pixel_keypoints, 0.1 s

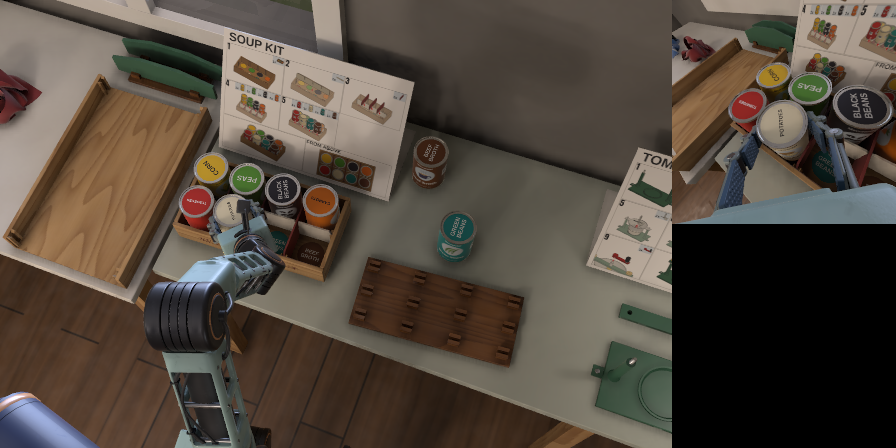R -214 -17 1612, -29 -35 89, 90 -42 13, 73. Camera 1575, -6 -40 -92

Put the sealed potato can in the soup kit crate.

R409522508381504508417479507
